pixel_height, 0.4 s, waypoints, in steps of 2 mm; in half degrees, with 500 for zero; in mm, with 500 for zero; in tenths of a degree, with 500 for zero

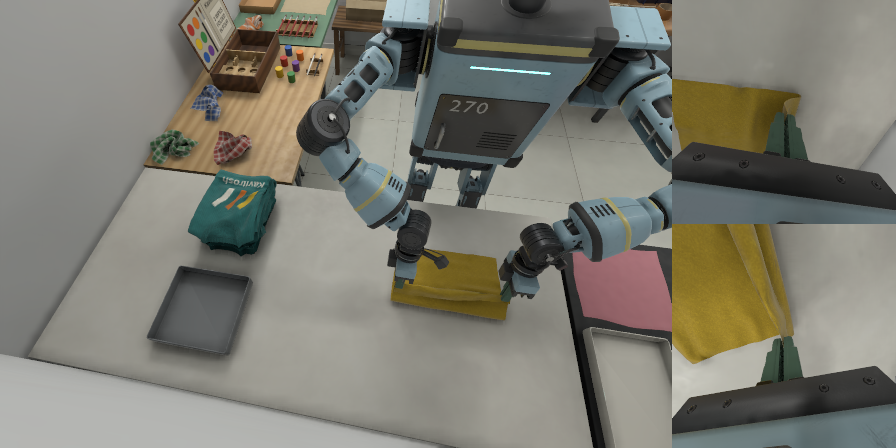R 147 862 328, -6 96 -26, -19 -26 -95, 3. L 426 864 288, -5 97 -25, -17 -25 -95, 3. Base. Camera 1741, -3 86 52, 100 3 0

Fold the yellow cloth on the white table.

R399272431488500503503 L501283430488500503503 B500500500
